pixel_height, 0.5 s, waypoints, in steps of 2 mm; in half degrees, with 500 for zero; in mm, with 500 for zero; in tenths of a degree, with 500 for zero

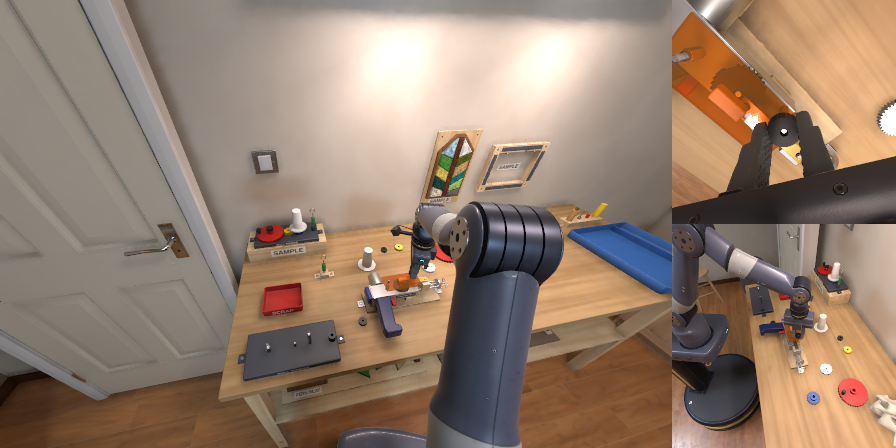R 259 570 508, 0 100 0, 26 0 97, 24. Base. Camera 1501, 0 59 80, 100 0 0

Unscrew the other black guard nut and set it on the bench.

R412270465501363500476 B500501500
